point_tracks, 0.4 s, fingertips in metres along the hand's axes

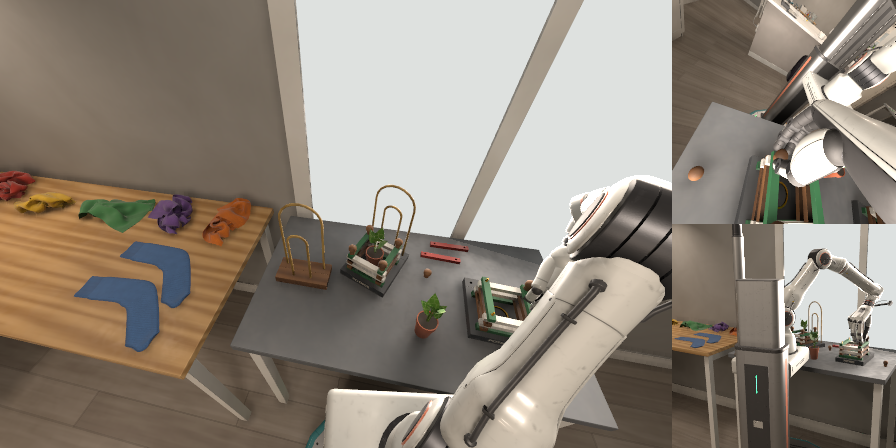R 535 240 680, 0 72 69, -51 60 -62, 15, tips 21 50 176, 34 83 177, 8 89 178, -14 60 80, -31 59 72. Base. Camera 792, 0 -71 -70
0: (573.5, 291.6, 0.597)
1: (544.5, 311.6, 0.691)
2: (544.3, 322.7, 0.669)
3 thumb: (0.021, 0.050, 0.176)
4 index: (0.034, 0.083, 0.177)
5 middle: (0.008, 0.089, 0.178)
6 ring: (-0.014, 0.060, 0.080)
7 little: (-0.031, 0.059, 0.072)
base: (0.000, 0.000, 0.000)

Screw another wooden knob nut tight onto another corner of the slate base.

0: (575.3, 292.2, 0.594)
1: (547.4, 315.2, 0.682)
2: (543.4, 319.4, 0.674)
3 thumb: (0.025, 0.073, 0.168)
4 index: (0.032, 0.073, 0.174)
5 middle: (0.008, 0.075, 0.173)
6 ring: (-0.014, 0.060, 0.079)
7 little: (-0.030, 0.059, 0.073)
